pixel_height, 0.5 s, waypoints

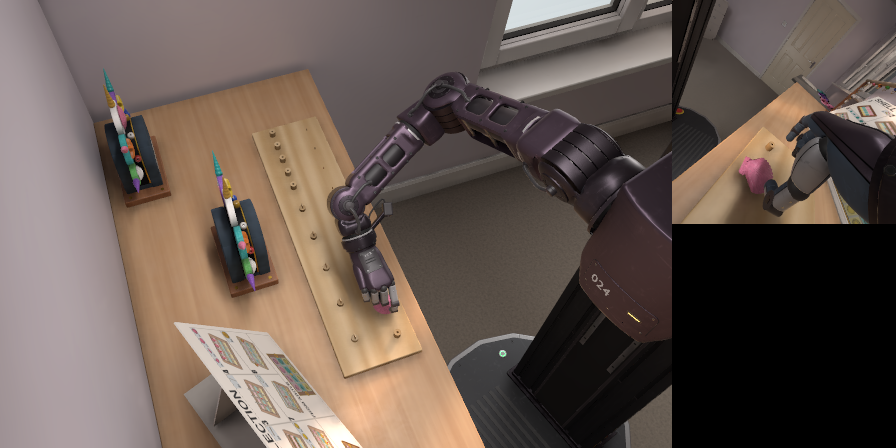R 94 1148 570, 14 97 -20, 39 -24 -89, 38, tips 13 5 96, 13 74 97, 5 37 63, -8 34 55, -18 33 50. Base. Camera 1215, 0 84 54, 100 0 0

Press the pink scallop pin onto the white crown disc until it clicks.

R384296060517476515501t500500499m500500500r500500500l500500500 B500500500
